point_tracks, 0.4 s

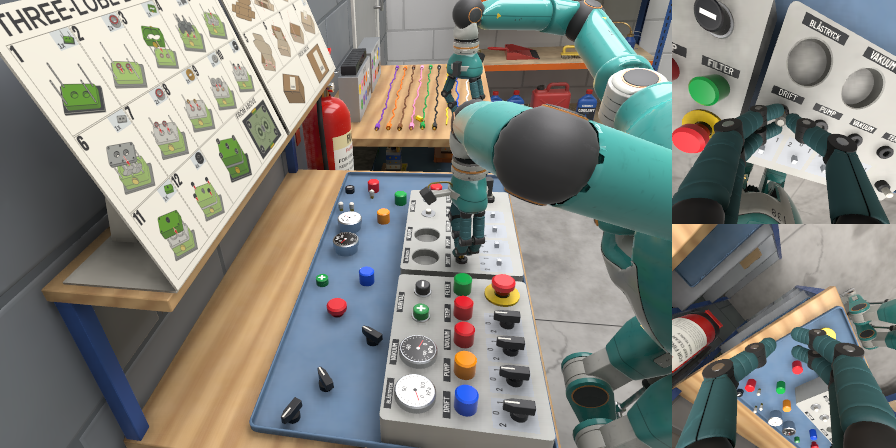R 323 -292 1230, 7 84 54, 75 31 -58, 16, tips 0 -17 146, 12 16 147, -12 16 147. L 229 39 869, 5 84 54, -15 -53 84, 1, tips 0 10 145, 12 -8 147, -12 -9 147. Base. Camera 1435, -8 -84 -54
0: (463.7, 62.4, 1.165)
1: (454.1, 108.6, 1.241)
2: (466.7, 111.0, 1.220)
3: (0.000, -0.017, 0.146)
4: (0.012, 0.016, 0.147)
5: (-0.012, 0.016, 0.147)
10: (466.8, 186.5, 0.805)
11: (458.3, 241.3, 0.878)
12: (462.6, 247.9, 0.860)
13: (0.000, 0.010, 0.145)
14: (0.012, -0.008, 0.147)
15: (-0.012, -0.009, 0.147)
base: (0.000, 0.000, 0.000)

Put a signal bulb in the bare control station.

0: (463.6, 62.5, 1.165)
1: (453.9, 108.6, 1.241)
2: (466.6, 111.1, 1.220)
10: (466.6, 190.4, 0.809)
11: (458.3, 244.8, 0.882)
12: (462.3, 251.0, 0.865)
13: (0.000, 0.006, 0.144)
14: (0.012, -0.006, 0.146)
15: (-0.012, -0.007, 0.146)
